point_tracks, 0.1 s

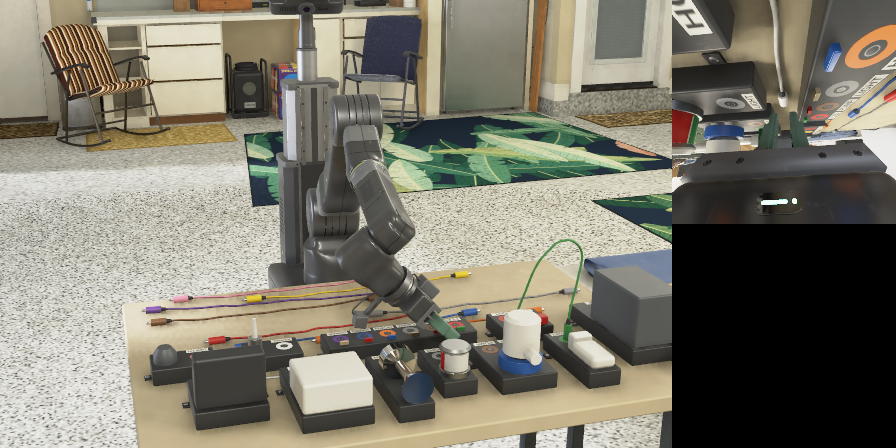R 202 192 1616, 69 61 38, -26 -28 92, 16. Base. Camera 710, -1 -95 -30
0: (403.9, 291.9, 1.571)
1: (452.6, 335.5, 1.600)
2: (445.0, 327.7, 1.633)
base: (0.000, 0.000, 0.000)

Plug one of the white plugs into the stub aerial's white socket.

0: (403.6, 293.0, 1.571)
1: (452.4, 336.5, 1.600)
2: (444.8, 328.7, 1.633)
